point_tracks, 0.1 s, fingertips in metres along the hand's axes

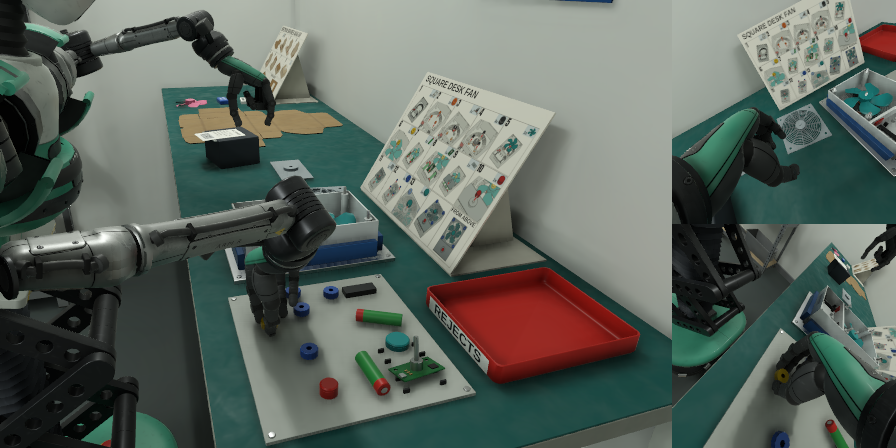R -96 130 717, -2 92 40, -39 -38 84, 18, tips 15 28 124, 21 60 125, 4 63 125, -12 56 121, -28 59 110. L -175 -221 1109, 4 99 14, -98 7 -20, 29, tips 15 -16 125, 15 -77 125, 6 -44 74, -10 -40 66, -21 -39 60. Base. Camera 433, 2 -91 -42
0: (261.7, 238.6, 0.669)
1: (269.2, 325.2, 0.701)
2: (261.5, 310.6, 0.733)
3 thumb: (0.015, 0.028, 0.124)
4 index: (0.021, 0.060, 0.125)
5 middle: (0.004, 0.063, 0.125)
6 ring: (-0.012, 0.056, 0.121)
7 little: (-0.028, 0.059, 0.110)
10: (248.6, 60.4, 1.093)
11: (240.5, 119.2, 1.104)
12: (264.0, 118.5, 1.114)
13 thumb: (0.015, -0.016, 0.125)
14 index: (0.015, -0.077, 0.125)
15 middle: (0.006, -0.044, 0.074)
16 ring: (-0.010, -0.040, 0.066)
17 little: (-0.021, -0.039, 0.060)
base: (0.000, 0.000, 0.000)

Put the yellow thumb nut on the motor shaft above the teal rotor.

0: (261.8, 238.1, 0.668)
1: (267.5, 321.4, 0.708)
2: (263.2, 313.3, 0.726)
3 thumb: (0.016, 0.036, 0.122)
4 index: (0.021, 0.057, 0.124)
5 middle: (0.004, 0.061, 0.124)
7 little: (-0.028, 0.058, 0.110)
10: (248.5, 60.2, 1.092)
11: (240.3, 119.1, 1.104)
12: (264.0, 118.4, 1.114)
14 index: (0.015, -0.076, 0.125)
